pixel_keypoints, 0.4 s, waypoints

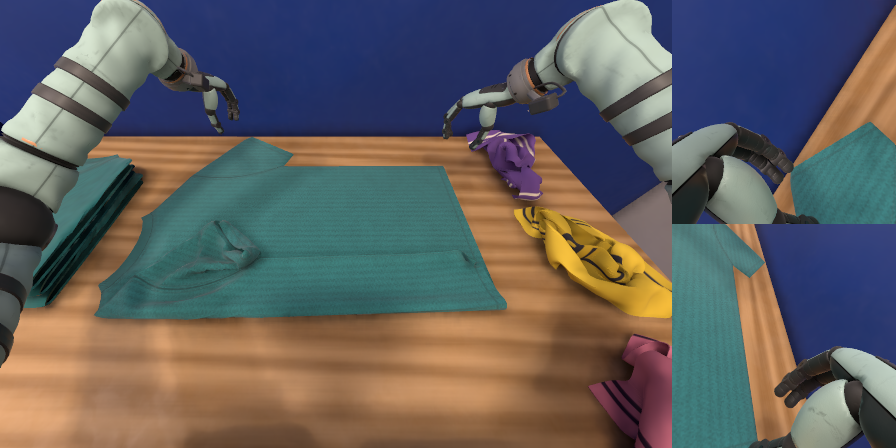R 254 -174 480, 0 61 80, -70 -57 43, 42, tips 12 12 105, 18 66 105, 3 66 106. L -240 -225 518, 0 60 80, -26 77 -58, 41, tips 12 -12 105, 18 -66 105, 4 -66 105. Base. Head 0 36. Camera 1222, 0 -60 -80

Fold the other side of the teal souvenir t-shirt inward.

R638311619621404595605382598t501501500i500500500m500499500 L376283632391372615402354602t500500500i500500500
